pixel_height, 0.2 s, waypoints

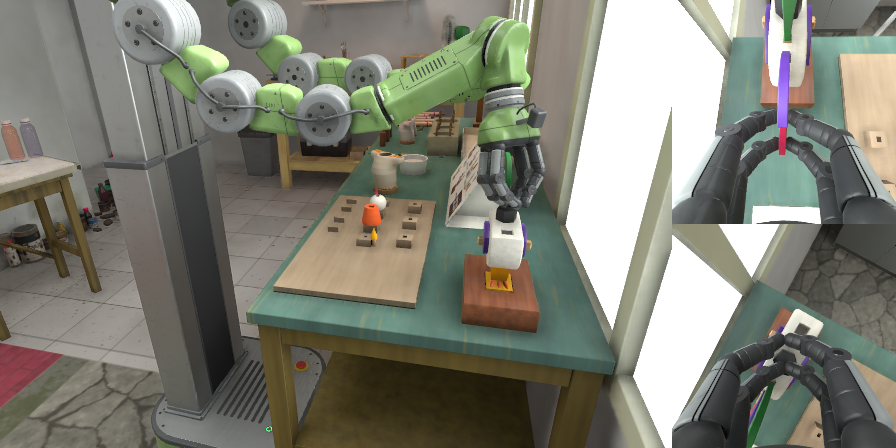R 285 284 694, 9 94 -33, -97 1 -25, 0, tips 19 -5 146, 18 8 146, -18 7 144, -18 -5 144. L 326 338 858, -13 83 -55, -96 3 27, 1, tips 18 8 146, 18 -9 146, -18 -10 146, -18 7 146. Base. Camera 490, -2 41 91, 100 4 0

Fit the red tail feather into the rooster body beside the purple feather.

R512204197500501500500t500502499i500497499m500498500r500503500 L501197148499497498499t500468477i500545463m500545464r500455463 B499500500
